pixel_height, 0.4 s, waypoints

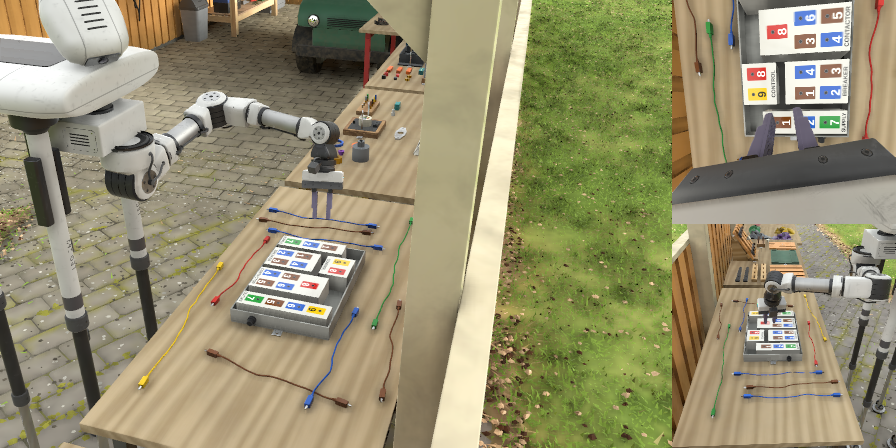R -23 852 1597, -3 93 -36, -100 0 8, 26. Base. Camera 1026, 1 48 88, 100 -2 0

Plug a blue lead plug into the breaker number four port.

R336218144483450497500 B500500500
